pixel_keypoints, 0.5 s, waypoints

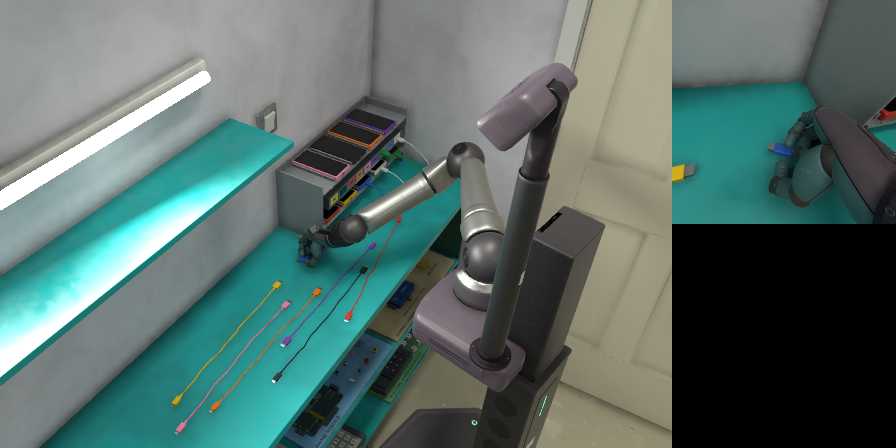R -95 109 1987, -41 80 44, -41 -59 70, 9, tips 18 30 105, 18 64 107, 6 43 74, -10 40 66, -21 39 59. Base. Camera 2165, 1 -77 -64

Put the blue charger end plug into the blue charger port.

R480503509467557507462546510t500499501i500501500m500500500r500500500l500500500 B500500500
